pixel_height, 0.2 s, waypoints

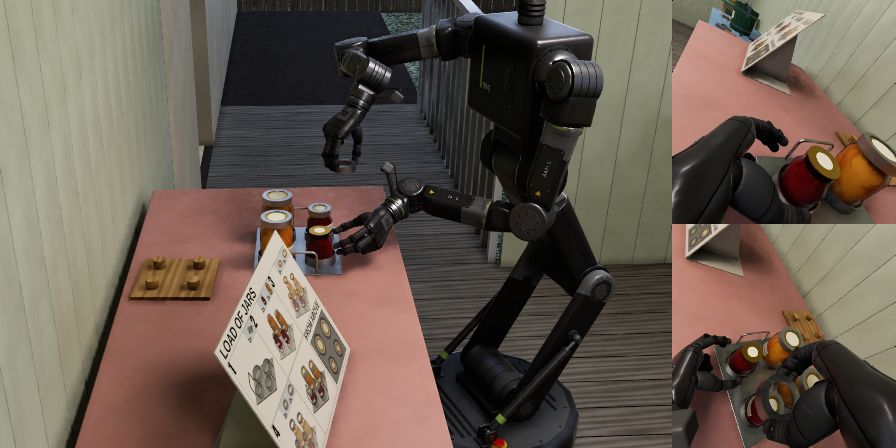R 27 809 1975, 0 100 1, -75 1 -66, 49, tips 15 15 124, 24 78 125, 8 79 126, -10 43 56, -22 42 51. L 16 964 1871, -91 41 -5, -5 0 100, 77, tips 15 -1 124, 24 -93 126, 7 -93 125, -10 -40 66, -21 -39 60. Base. Camera 1026, 0 44 90, 100 -1 0

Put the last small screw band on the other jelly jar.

R342167210499480500485t503534491i498482496m499482495r500500500l500500500 L338238062500500500501t500500500i500500500r500500500l500500500 B500500500
